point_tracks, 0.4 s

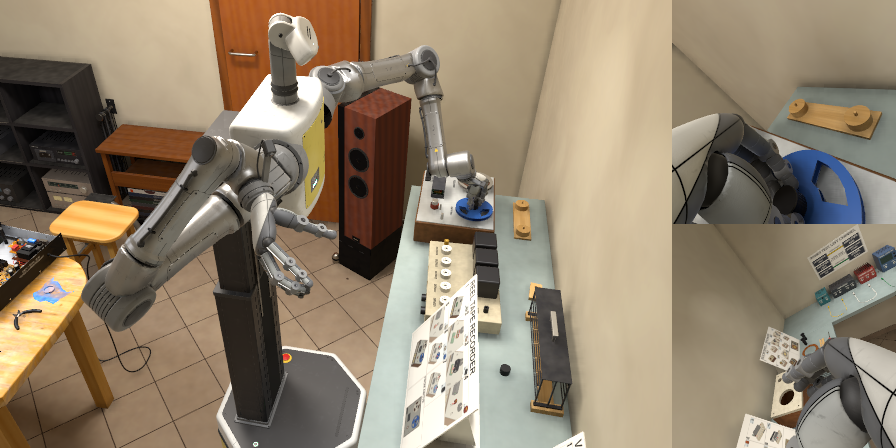R -30 55 972, 88 47 2, -36 69 -63, 104, tips 9 -10 133, 25 112 135, 7 113 135, -11 113 131. L 480 -70 1992, 1 79 61, -68 45 -57, 19, tips 15 -32 133, 25 -67 135, 7 -67 134, -11 -43 69. Base. Camera 1305, -1 -79 -61
0: (254.0, 222.2, 0.970)
1: (330.2, 230.1, 1.011)
2: (302.6, 283.5, 0.933)
3: (0.009, -0.010, 0.133)
4: (0.025, 0.112, 0.135)
5: (0.007, 0.113, 0.135)
6: (-0.011, 0.113, 0.131)
10: (478.9, 173.4, 1.919)
11: (470.7, 205.1, 1.981)
12: (476.9, 200.3, 2.003)
13: (0.015, -0.032, 0.133)
14: (0.025, -0.067, 0.135)
15: (0.007, -0.067, 0.134)
16: (-0.011, -0.043, 0.069)
base: (0.000, 0.000, 0.000)

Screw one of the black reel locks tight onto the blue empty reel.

0: (253.8, 221.6, 0.970)
1: (330.0, 229.5, 1.011)
2: (302.4, 282.8, 0.934)
10: (478.8, 173.2, 1.919)
11: (470.9, 203.3, 1.989)
12: (476.6, 201.9, 1.995)
13: (0.019, -0.063, 0.122)
14: (0.023, -0.051, 0.129)
15: (0.006, -0.051, 0.128)
16: (-0.011, -0.043, 0.065)
